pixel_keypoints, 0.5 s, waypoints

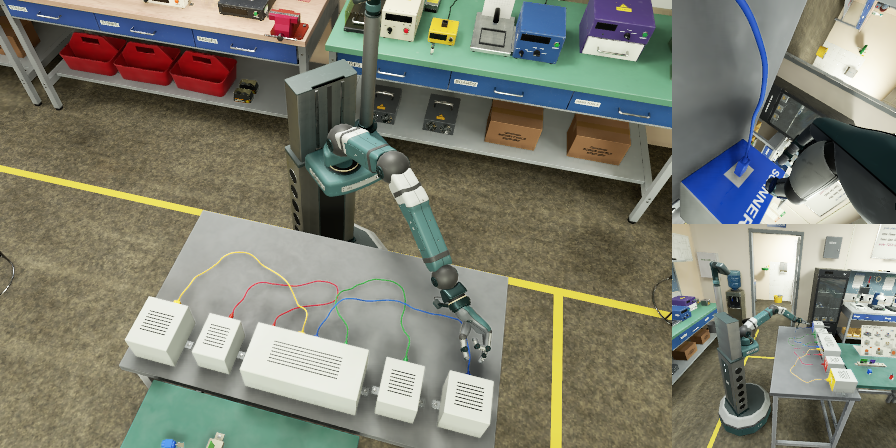R 388 373 1504, -19 92 -34, 98 20 2, 12, tips 15 27 124, 15 66 126, 6 43 74. Base. Camera 2369, 0 -61 -79

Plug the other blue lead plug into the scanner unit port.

R645610483630670490651676490t500483500i500517499m500500500 B500500500
